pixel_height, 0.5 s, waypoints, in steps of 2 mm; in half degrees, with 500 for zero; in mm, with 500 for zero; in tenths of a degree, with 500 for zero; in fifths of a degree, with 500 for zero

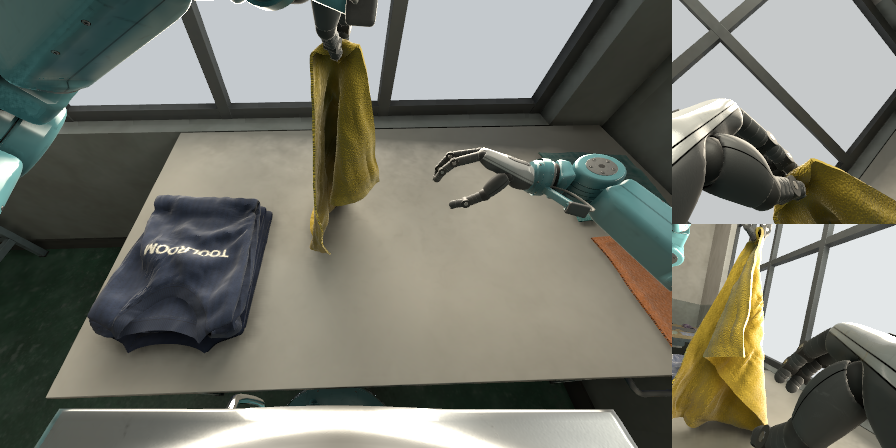R 220 376 346, -76 64 -10, -55 -57 61, 47, tips 15 16 124, 21 78 125, 4 78 125. L 3 132 369, 15 89 43, -29 46 -84, 2, tips 14 -38 125, 19 -55 126, 4 -54 126. Base. Head 0 55. Camera 1305, 0 82 57, 100 0 0

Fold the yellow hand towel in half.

R432181472463509516499t501501500i500501500m500499500 L337040587500500500498t503475490i500515493m501509496 B500500500 E501499
